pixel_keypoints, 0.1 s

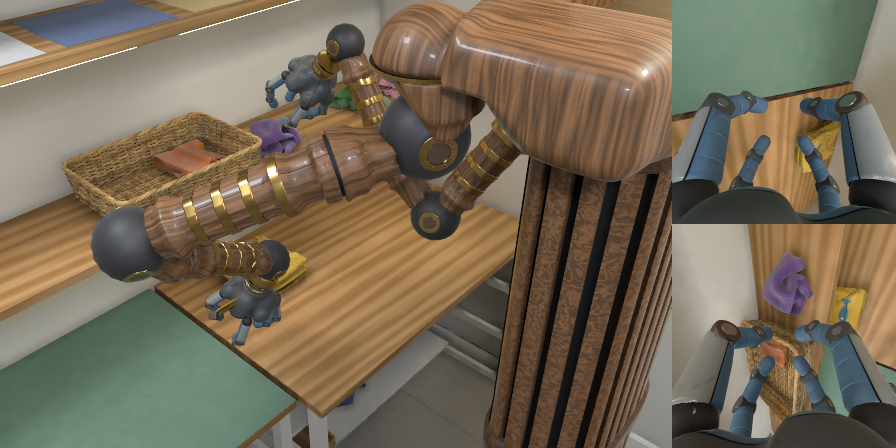R -117 -285 1596, -49 34 81, -11 89 -44, 50, tips 0 -35 179, 35 0 179, 0 34 179, -34 0 179. L -229 224 1536, -34 54 77, -94 -22 -26, 70, tips 0 44 179, 45 0 179, 0 -45 179, -45 0 179. Base. Camera 1196, -3 -83 -55

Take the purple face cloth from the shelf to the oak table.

R482291517463312518459349515t500500500i500500500m500500500 L415605500t500500500i500500500m500500500r500500500 B500500500
